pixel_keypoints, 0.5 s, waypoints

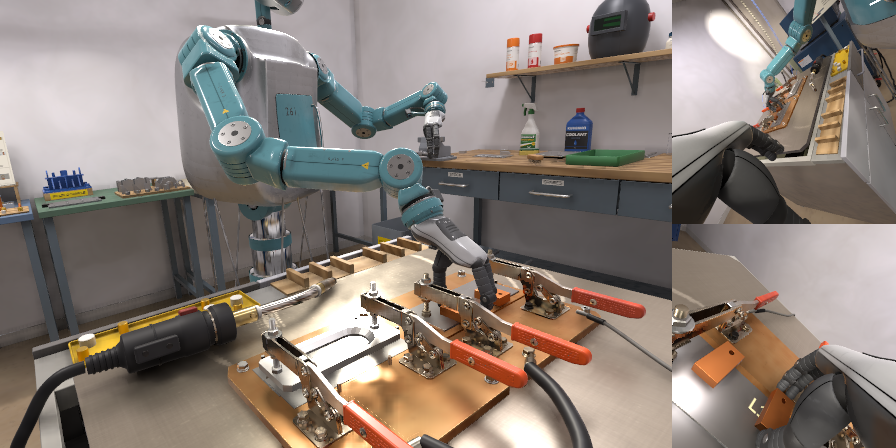R 190 124 629, 6 97 24, 61 16 -78, 49, tips 15 15 125, 21 78 125, 4 79 126. L 292 -216 1265, 3 100 7, 17 -7 98, 96, tips 15 12 123, 21 -106 124, 4 -106 125. Base. Camera 1119, -6 -97 -24

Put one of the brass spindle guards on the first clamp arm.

R624493495603597499644619490t500497500i500505500m500504500 L593334500593396500595391500 B500500500
